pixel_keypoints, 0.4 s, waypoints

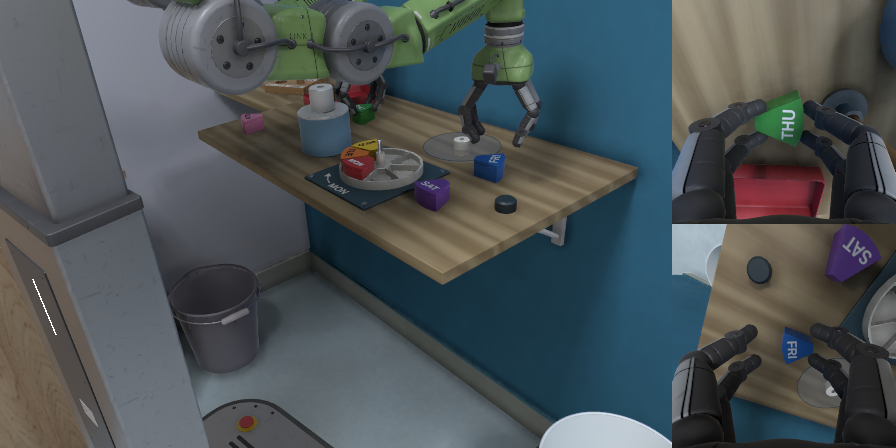R 274 -153 967, 9 87 49, -90 -15 42, 53, tips 18 -34 147, 18 35 147, -18 35 146, -18 -34 147. L 60 -280 1363, 9 87 49, -90 29 -34, 36, tips 19 26 146, 18 -26 146, -18 -26 147, -18 26 147. Base. Camera 463, -9 -87 -49

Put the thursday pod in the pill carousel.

R664257500681366501641361499t500501500i500501500m500501500r500500500 L521245500518324501531319497t500490497i500515496m500515496r500485496 B500500500
